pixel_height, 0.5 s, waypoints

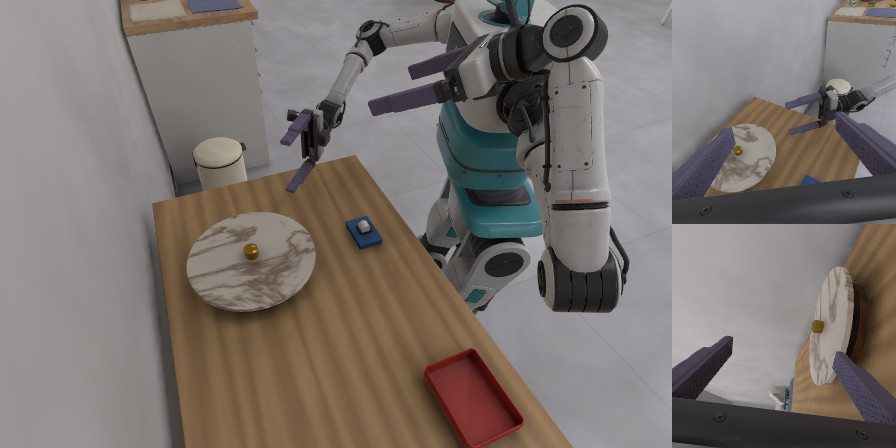R -109 597 798, -34 0 -94, 0 100 0, 128. L 103 320 639, -72 50 49, 55 -3 84, 128. Base. Camera 746, 0 71 71, 100 0 0

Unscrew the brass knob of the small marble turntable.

R289169134500500500468 L368090429486523511459 B500500500
